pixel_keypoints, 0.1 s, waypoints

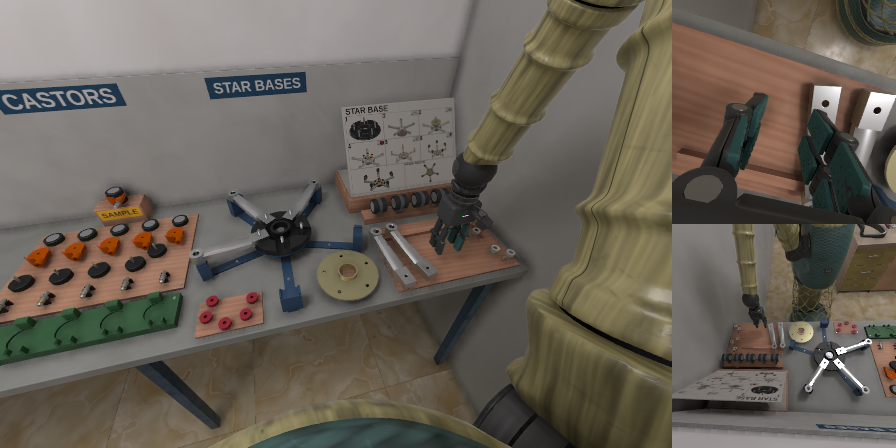R 302 51 746, 1 75 66, -97 17 -18, 44. Base. Head -24 42. Camera 624, 0 -75 -66

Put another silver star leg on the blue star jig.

R620475498617523499596529498 B500500500 E501500
